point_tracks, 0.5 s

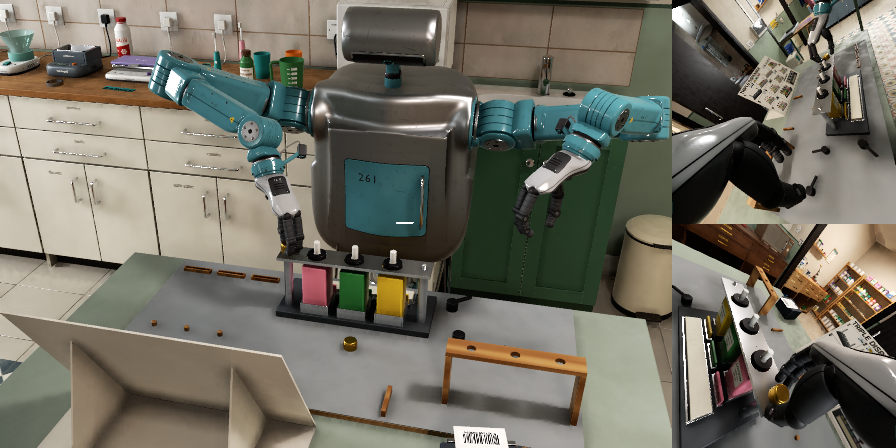R -93 38 1371, 1 88 47, 36 43 -83, 32, tips 15 23 125, 24 70 125, 7 70 125. L 360 1 1245, 0 89 46, 86 -24 45, 43, tips 15 -18 124, 24 -76 125, 6 -76 125. Base. Camera 834, 0 -89 -46
0: (284.4, 186.9, 1.315)
1: (283.5, 236.4, 1.393)
2: (291.4, 248.5, 1.350)
3: (0.015, 0.023, 0.125)
4: (0.024, 0.070, 0.125)
5: (0.007, 0.070, 0.125)
10: (546.5, 161.0, 1.189)
11: (549.7, 219.3, 1.259)
12: (523.9, 227.7, 1.231)
13: (0.015, -0.018, 0.124)
14: (0.024, -0.076, 0.125)
15: (0.006, -0.076, 0.125)
base: (0.000, 0.000, 0.000)

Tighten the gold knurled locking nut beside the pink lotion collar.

0: (283.6, 188.0, 1.313)
1: (274.5, 241.0, 1.378)
2: (298.7, 245.4, 1.362)
3: (0.015, 0.024, 0.124)
10: (546.3, 161.1, 1.189)
11: (549.6, 219.4, 1.259)
12: (524.0, 227.7, 1.231)
13: (0.015, -0.018, 0.125)
